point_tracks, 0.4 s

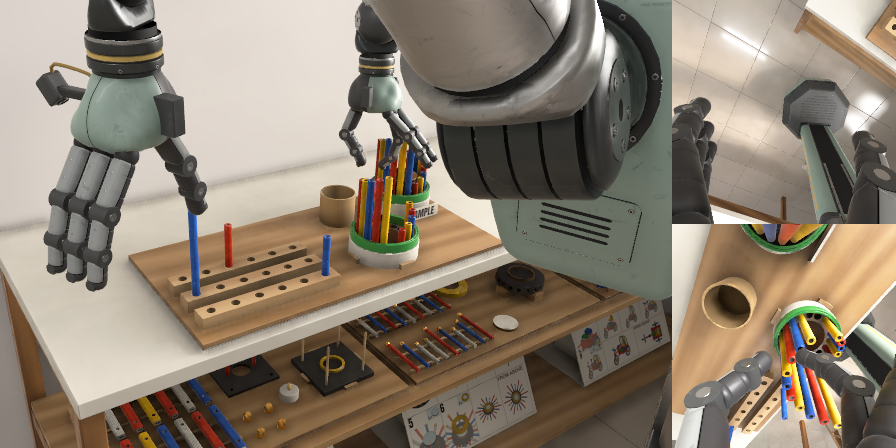R 63 -113 1252, -3 93 35, 94 14 -31, 21, tips 0 -20 144, 23 101 130, 0 18 146, -23 102 129. L -175 4 647, -4 89 46, 51 -38 78, 126, tips 0 76 145, 23 -74 147, 0 -74 147, -23 -74 147. Base. Camera 633, 5 -89 -46
0: (374.4, 88.7, 1.210)
1: (360.1, 156.5, 1.259)
2: (382.6, 159.2, 1.246)
3: (0.000, -0.020, 0.144)
4: (0.023, 0.101, 0.130)
5: (0.000, 0.018, 0.146)
6: (-0.023, 0.102, 0.129)
10: (128.4, 98.7, 0.592)
11: (193.7, 199.4, 0.704)
12: (76.0, 261.8, 0.590)
13: (0.000, 0.076, 0.145)
14: (0.023, -0.074, 0.147)
15: (0.000, -0.074, 0.147)
16: (-0.023, -0.074, 0.147)
base: (0.000, 0.000, 0.000)

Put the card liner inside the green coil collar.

0: (357.4, 106.9, 1.253)
1: (345.8, 170.0, 1.311)
2: (368.0, 171.8, 1.303)
4: (0.023, 0.103, 0.129)
6: (-0.023, 0.102, 0.130)
10: (128.3, 98.4, 0.591)
11: (193.6, 199.1, 0.703)
12: (75.9, 261.7, 0.590)
